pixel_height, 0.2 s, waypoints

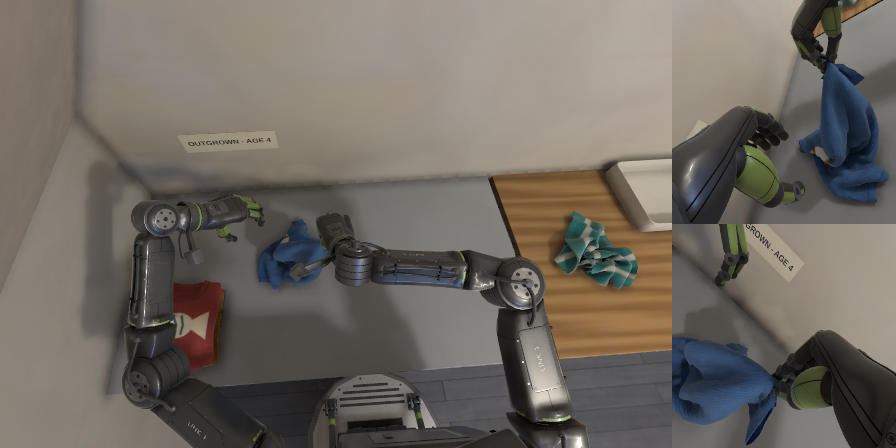R -20 720 334, -6 98 18, -28 -19 94, 0, tips 15 39 125, 22 52 126, 2 48 125, -12 47 122, -28 49 109. L -217 703 353, 12 99 9, -81 15 -57, 58, tips 15 -10 124, 21 -83 125, 4 -83 126, -13 -83 121, -28 -86 109. Base. Camera 920, 0 89 46, 100 0 0

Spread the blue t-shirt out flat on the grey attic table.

R335235226504498501500t505537481i496478490m502492495r500501500l500500500 L245229217t500501500i500500500m500500499r500500500l500500500 B500500500
